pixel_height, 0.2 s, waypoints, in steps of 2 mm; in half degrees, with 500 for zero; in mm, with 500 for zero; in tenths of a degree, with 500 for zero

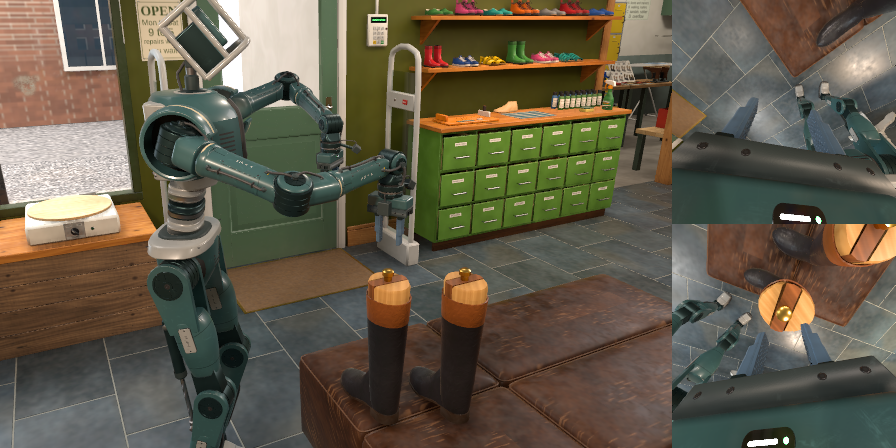R 141 549 1411, 0 100 1, 87 0 -49, 46. L -18 518 1792, -1 100 0, -39 0 -92, 70. Base. Camera 1557, 0 34 94, 100 0 0

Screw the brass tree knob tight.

done
